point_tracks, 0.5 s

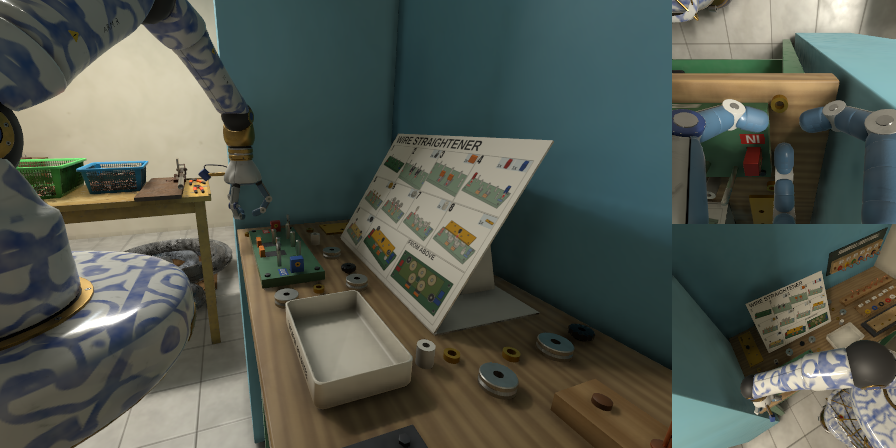R -237 -20 844, 0 95 30, 19 -29 94, 30, tips 0 -23 133, 20 12 133, -20 11 133. Base. Camera 280, 1 -96 -29
0: (241.4, 170.0, 0.808)
1: (240.9, 218.2, 0.820)
2: (249.5, 213.0, 0.867)
3: (0.000, -0.023, 0.133)
4: (0.020, 0.012, 0.133)
5: (-0.020, 0.011, 0.133)
base: (0.000, 0.000, 0.000)

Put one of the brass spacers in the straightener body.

0: (243.6, 190.3, 0.818)
1: (243.0, 237.7, 0.830)
2: (251.5, 231.5, 0.877)
4: (0.020, 0.012, 0.132)
5: (-0.019, 0.012, 0.132)
